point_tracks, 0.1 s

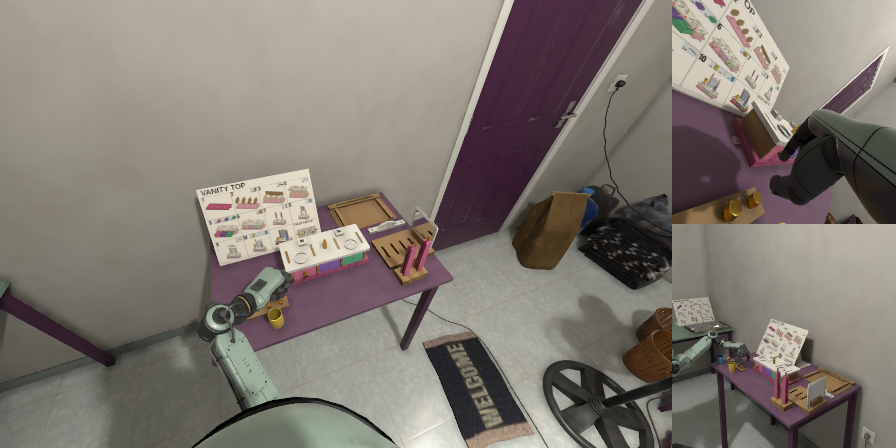R -175 209 838, 35 39 85, 37 -90 25, 14, tips 19 32 148, 20 79 150, 8 52 90, -14 48 80. Base. Head -23 43. Camera 805, 0 -73 -69
0: (260.2, 279.1, 0.736)
1: (280.0, 291.2, 0.834)
2: (284.3, 281.3, 0.842)
3: (0.019, 0.032, 0.148)
4: (0.020, 0.079, 0.150)
5: (0.008, 0.052, 0.090)
6: (-0.014, 0.048, 0.080)
base: (0.000, 0.000, 0.000)
head: (-0.409, 0.759)

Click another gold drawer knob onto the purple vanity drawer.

0: (253.8, 278.5, 0.736)
1: (276.7, 292.8, 0.826)
2: (280.3, 282.4, 0.838)
5: (0.008, 0.052, 0.089)
head: (-0.409, 0.761)
